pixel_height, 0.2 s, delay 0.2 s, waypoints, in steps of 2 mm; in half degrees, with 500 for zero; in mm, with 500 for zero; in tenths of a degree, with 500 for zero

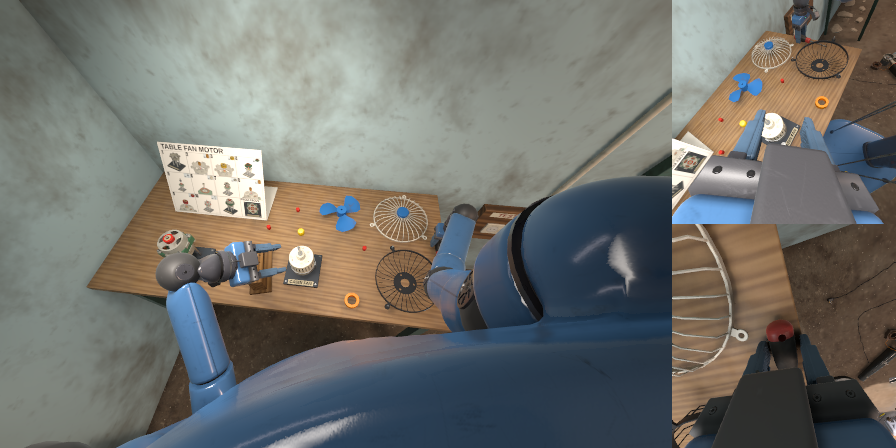R 422 881 463, 0 100 4, 98 1 -20, 44. L -156 591 266, 68 61 40, 26 30 -92, 52. Base. Camera 1697, 0 84 54, 100 0 0

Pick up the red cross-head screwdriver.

R438253407500500499500 L276258553
